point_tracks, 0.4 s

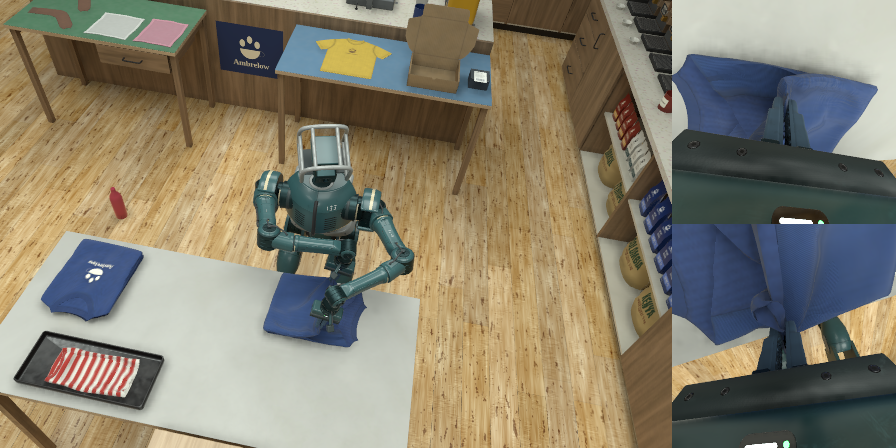R -11 219 2092, -28 60 75, -94 -32 -9, 7. L -61 376 1947, -29 60 74, -94 -32 -10, 4. Base. Camera 2618, 7 -66 -75
0: (340.7, 261.1, 2.002)
1: (335.4, 278.4, 2.093)
2: (329.1, 276.3, 2.090)
10: (327.5, 307.7, 1.858)
11: (315.6, 322.2, 1.946)
12: (321.8, 324.1, 1.949)
base: (0.000, 0.000, 0.000)

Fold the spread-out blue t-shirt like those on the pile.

0: (349.8, 267.0, 2.018)
1: (342.0, 283.4, 2.109)
2: (336.0, 281.0, 2.105)
10: (338.6, 313.6, 1.876)
11: (324.2, 326.8, 1.962)
12: (329.0, 328.6, 1.965)
